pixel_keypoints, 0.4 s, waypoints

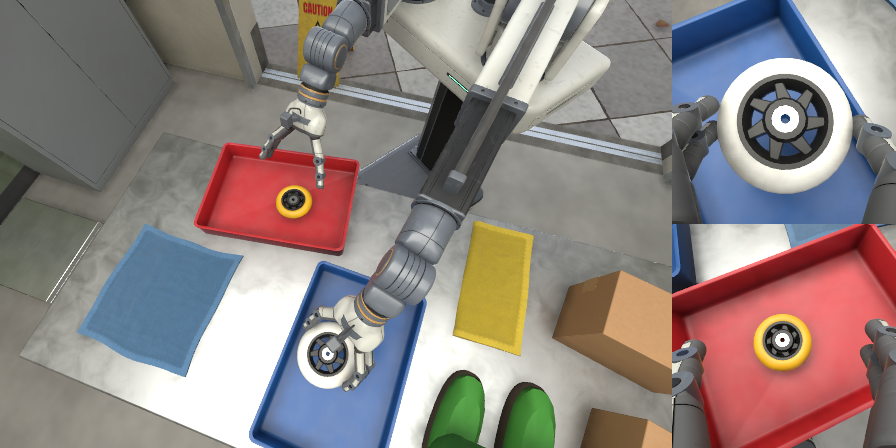R -98 -129 713, -32 79 52, -84 -49 22, 126, tips 0 -76 146, 12 74 147, -12 74 147. L -10 236 582, -43 68 59, -63 -69 34, 107, tips 0 64 146, 12 -61 147, -12 -60 147. Camera 738, -4 -39 -92

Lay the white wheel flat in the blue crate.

R471337500t500499500i500500500m500500500 L537653540489672525532739540t500482502i500514501m500514501
